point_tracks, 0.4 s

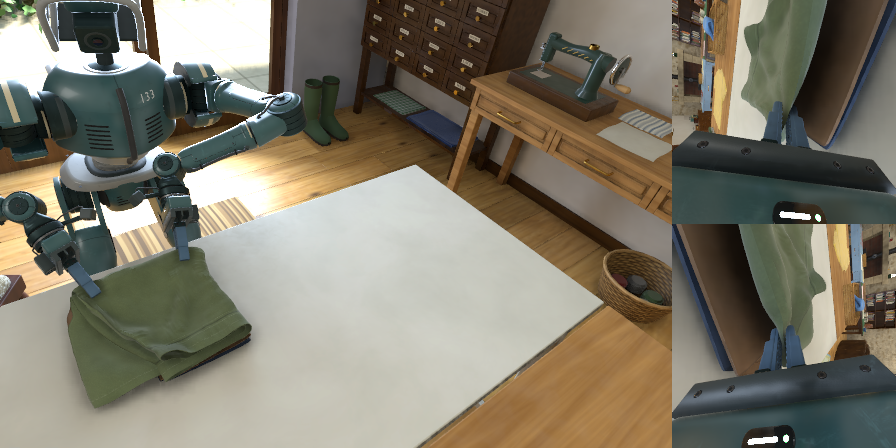R -479 133 938, 62 78 3, 44 -32 -84, 8. L -333 70 1040, 23 95 -23, -44 31 84, 8. Base. Camera 1639, 12 -76 -64
0: (53.0, 243.1, 0.935)
1: (91.8, 291.9, 0.950)
2: (91.9, 289.1, 0.927)
10: (174.3, 203.6, 1.068)
11: (181.3, 256.7, 1.052)
12: (183.5, 253.4, 1.029)
base: (0.000, 0.000, 0.000)

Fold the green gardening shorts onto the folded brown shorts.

0: (52.3, 243.3, 0.948)
1: (90.7, 291.3, 0.960)
2: (90.7, 288.5, 0.938)
10: (172.6, 203.9, 1.082)
11: (179.7, 256.1, 1.064)
12: (181.7, 252.8, 1.041)
